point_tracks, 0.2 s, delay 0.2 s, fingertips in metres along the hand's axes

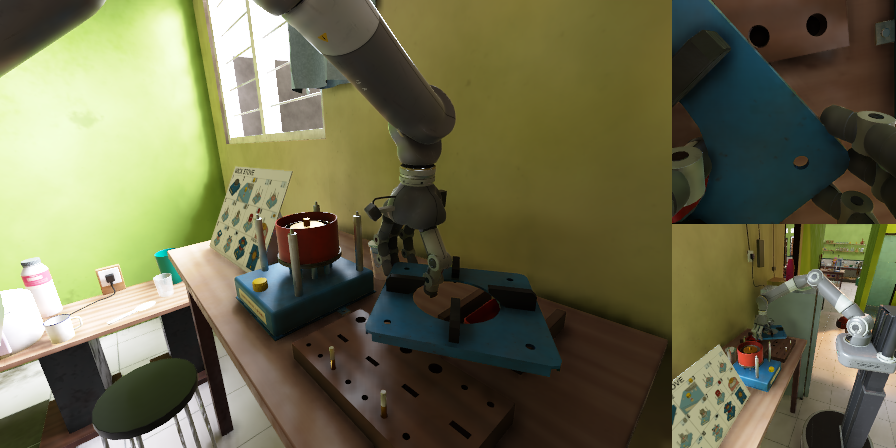R 146 89 589, 3 93 37, -40 -33 86, 90, tips 0 -59 176, 30 33 178, 0 55 178, -30 32 178. Base. Camera 400, -7 -96 -28
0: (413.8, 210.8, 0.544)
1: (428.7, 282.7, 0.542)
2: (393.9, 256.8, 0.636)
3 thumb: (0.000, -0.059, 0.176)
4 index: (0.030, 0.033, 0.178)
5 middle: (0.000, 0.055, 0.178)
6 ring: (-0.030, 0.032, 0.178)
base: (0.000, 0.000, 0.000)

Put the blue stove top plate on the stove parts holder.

0: (431.7, 243.0, 0.540)
1: (442.6, 314.1, 0.540)
2: (417.1, 286.0, 0.627)
3 thumb: (0.000, -0.025, 0.171)
4 index: (0.030, 0.014, 0.173)
5 middle: (0.000, 0.036, 0.176)
6 ring: (-0.030, 0.014, 0.173)
